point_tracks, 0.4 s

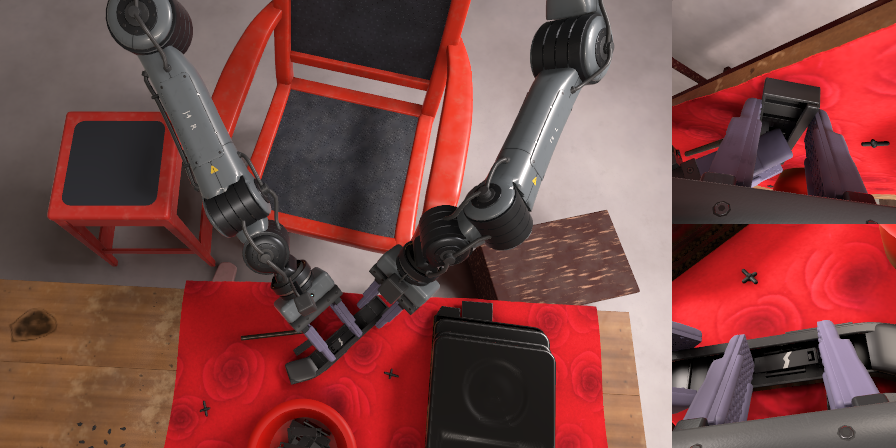R 8 195 827, 55 77 33, -74 63 -23, 49. L 66 146 843, -43 62 66, 67 70 -23, 35. Base. Camera 871, 1 -31 -95
0: (298.5, 287.3, 0.788)
1: (354.7, 325.5, 0.835)
2: (324.0, 353.7, 0.819)
10: (411.4, 269.4, 0.764)
11: (385.2, 320.8, 0.836)
12: (363.0, 297.0, 0.849)
base: (0.000, 0.000, 0.000)

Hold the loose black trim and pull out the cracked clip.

0: (301.2, 285.0, 0.789)
1: (355.2, 325.0, 0.837)
2: (325.1, 352.6, 0.818)
10: (411.3, 269.5, 0.766)
11: (383.5, 318.5, 0.840)
12: (365.3, 298.9, 0.850)
